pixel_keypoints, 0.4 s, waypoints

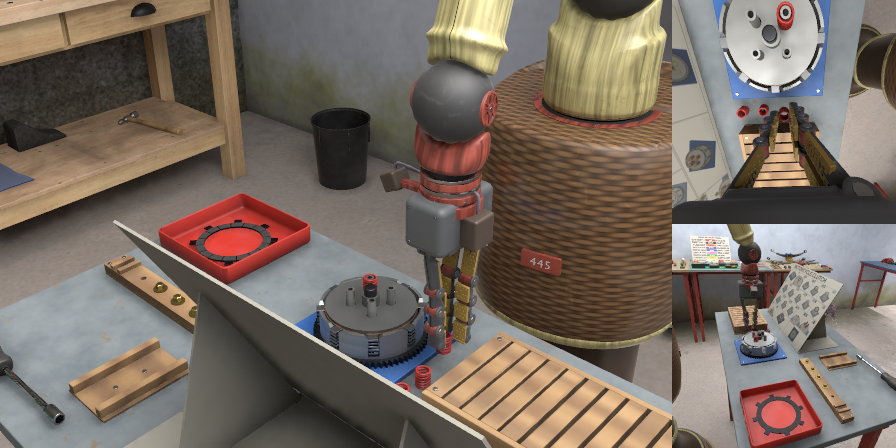R 126 120 921, 4 87 49, 71 -37 60, 17. Camera 620, -3 -87 -49

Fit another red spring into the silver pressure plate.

R593427483583576486601559483
